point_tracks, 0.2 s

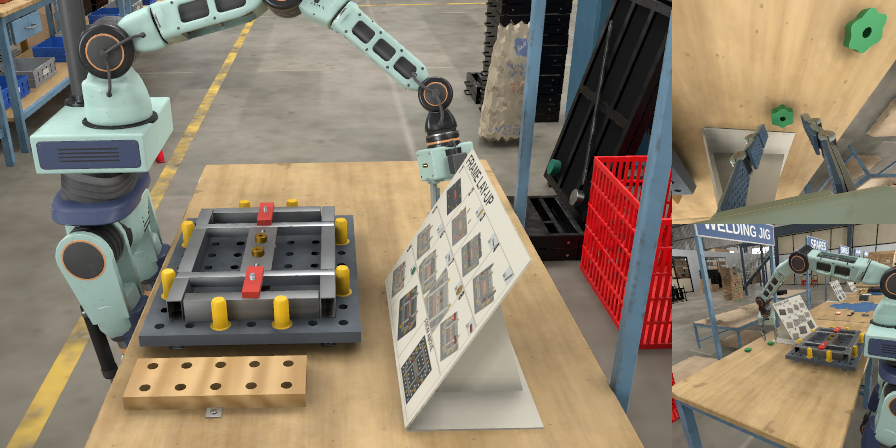R 239 29 1459, 18 98 8, 90 -20 38, 61. Base. Camera 1523, -2 -91 -42
0: (448.3, 176.9, 1.449)
1: (440.7, 242.4, 1.444)
2: (475.8, 233.9, 1.475)
base: (0.000, 0.000, 0.000)

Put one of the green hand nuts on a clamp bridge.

0: (448.1, 182.8, 1.454)
1: (440.4, 248.0, 1.449)
2: (475.5, 239.5, 1.480)
